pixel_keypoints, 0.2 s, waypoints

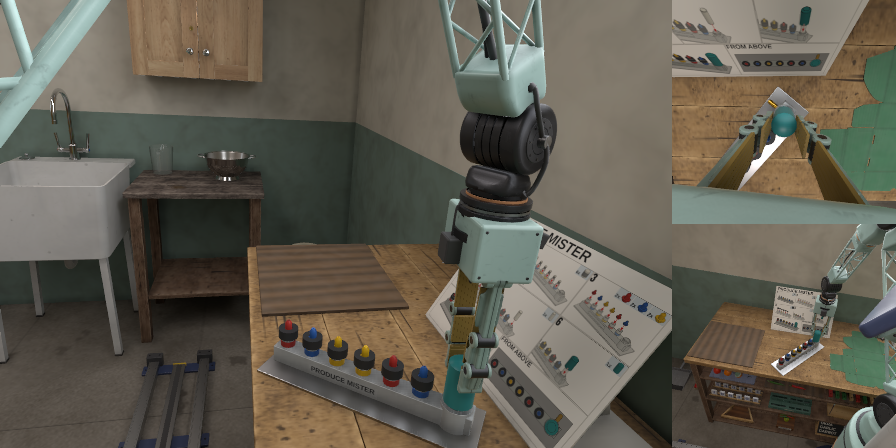R 191 210 651, -6 94 33, 8 33 -94, 44. Base. Camera 1374, 6 -94 -33

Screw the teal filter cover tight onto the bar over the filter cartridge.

R640602501627693494626725509 B500500500
